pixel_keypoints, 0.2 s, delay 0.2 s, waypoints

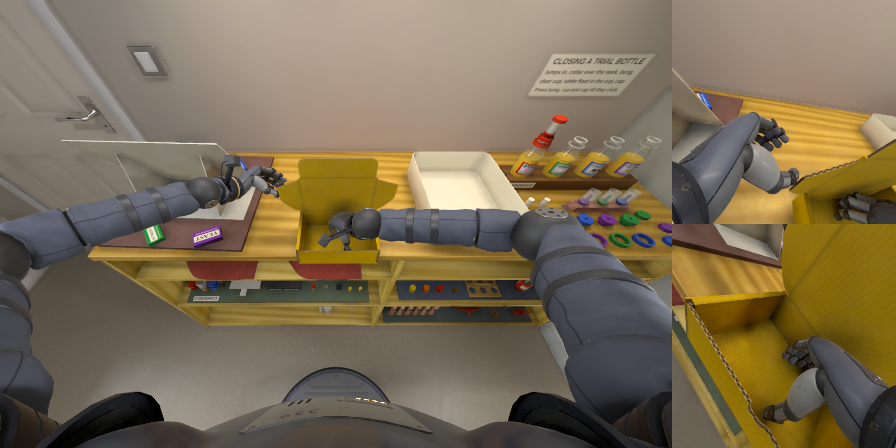R 12 50 731, 0 61 79, -44 -71 55, 78, tips 15 0 124, 21 93 126, 4 91 125, -13 94 121, -28 95 107. L -162 -111 695, 77 26 59, 19 78 -59, 42, tips 15 -18 124, 21 -76 125, 4 -76 125, -13 -77 122, -28 -79 109. Base. Head 0 52. Camera 1460, 0 -62 -78

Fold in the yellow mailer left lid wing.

R504491518511546510496509518t500502500i499500500m501510501r500500501l500501500 L403428484445464483444438488t500501500i500499500m500500500l499500500 B500500500 E500500
